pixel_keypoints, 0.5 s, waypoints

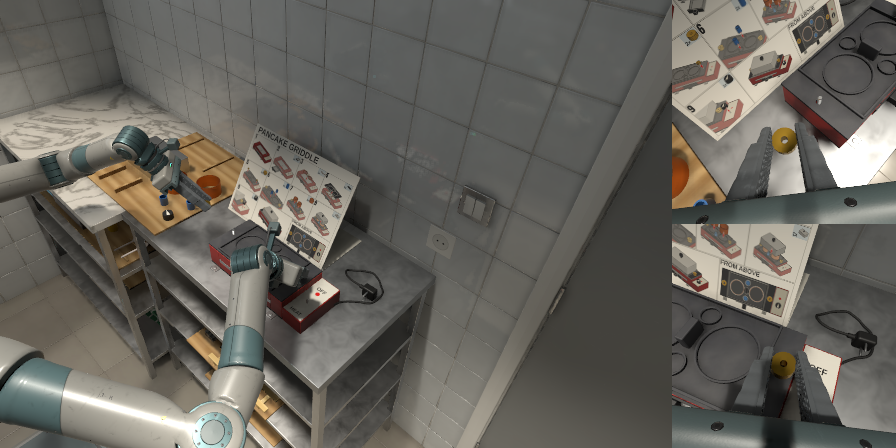R -97 119 1189, 29 15 95, 89 33 -32, 27. L -377 -62 1336, 56 56 61, 17 64 -75, 28. Base. Camera 981, 5 -76 -65

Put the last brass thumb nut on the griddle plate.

R443564500455564499468572501 L366454490395500487397487483 B500500500
